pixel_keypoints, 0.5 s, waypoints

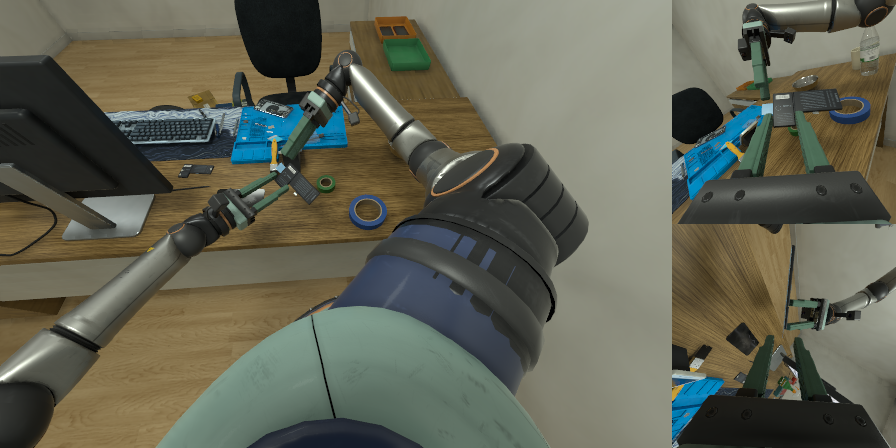R -113 -175 560, -61 77 18, -20 7 -98, 29. L -141 -99 559, 65 -57 50, 69 71 -10, 33. Camera 598, 0 -50 -86

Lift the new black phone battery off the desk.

R478338506454403506446396507 L399478500444442503438434497
